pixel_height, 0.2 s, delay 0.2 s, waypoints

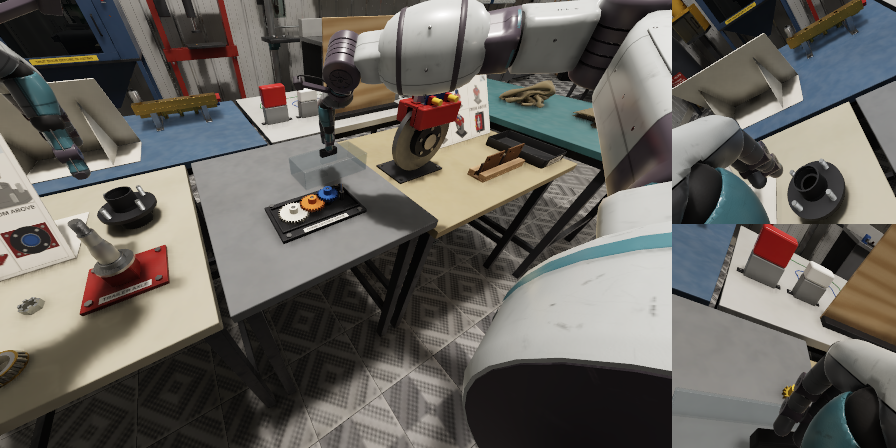R -25 318 707, -2 100 0, -13 0 99, 35, tips 21 31 153, 29 86 155, 5 86 154. L -431 182 366, 0 100 0, 70 0 -72, 119, tips 22 14 152, 30 -130 154, 6 -130 154. Base. Camera 444, 0 68 73, 100 0 0

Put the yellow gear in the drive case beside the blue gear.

R328128126500525498500t500500500i500500500m500499500 L070151262500500500500 B500500500
